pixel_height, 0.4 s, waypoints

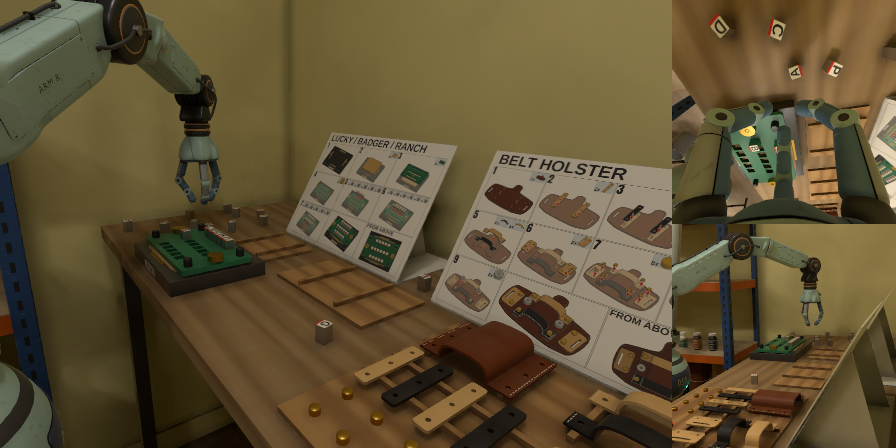R -326 227 1020, 1 100 -1, 100 -1 -3, 30, tips 0 -24 147, 20 12 147, -20 11 147. Base. Camera 337, 1 27 96, 100 -3 0

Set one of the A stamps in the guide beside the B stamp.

R206202086501577499499i500500500m500500500 B500500500
